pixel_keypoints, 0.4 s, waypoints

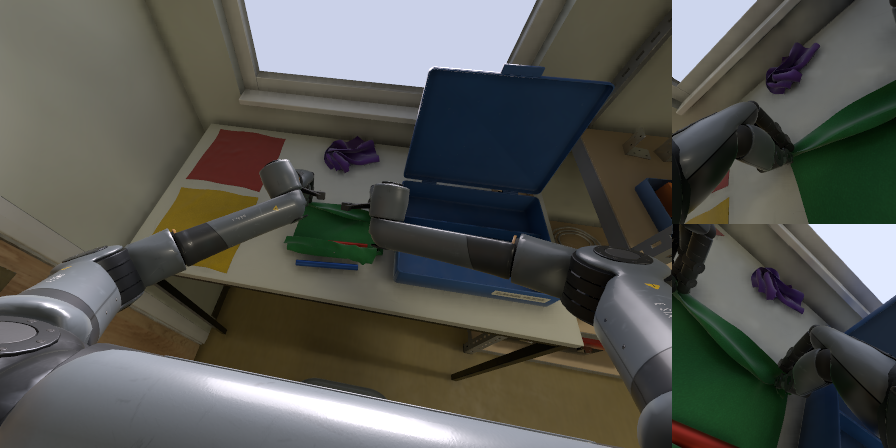R 107 -27 801, 0 56 83, 15 -82 55, 0, tips 15 38 124, 24 51 125, 6 52 125, -13 47 121. L -85 -70 833, 0 56 83, -17 81 -55, 0, tips 15 -38 124, 24 -51 125, 6 -49 125, -13 -47 121. Base. Head 10 56. Camera 1476, 0 -56 -83

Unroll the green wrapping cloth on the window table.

R542438512537485511537477511t505529487i499482492m500492496r500501500 L467415514470464510472454515t505471487i499517492m500509495r500500500 B500500500
